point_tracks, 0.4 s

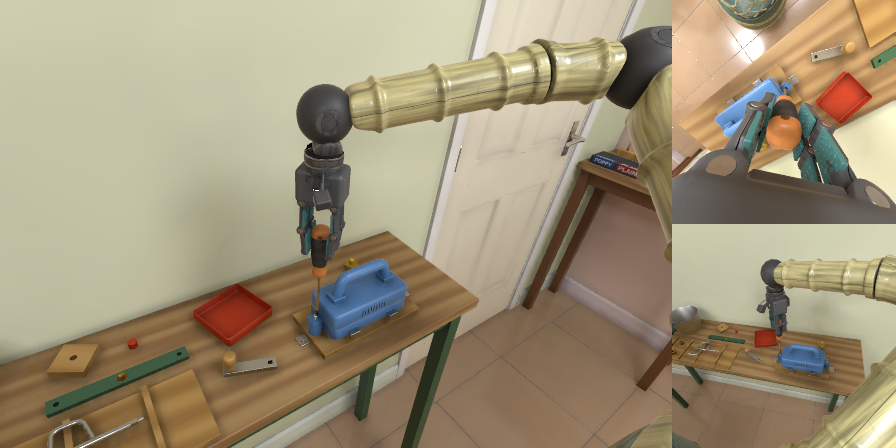R -27 32 711, -5 84 53, -96 -19 21, 32. Base. Camera 1514, 7 -84 -53
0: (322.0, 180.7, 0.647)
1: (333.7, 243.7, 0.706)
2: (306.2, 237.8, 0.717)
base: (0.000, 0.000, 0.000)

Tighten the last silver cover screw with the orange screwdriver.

0: (321.2, 182.5, 0.651)
1: (323.4, 249.0, 0.697)
2: (314.7, 236.2, 0.731)
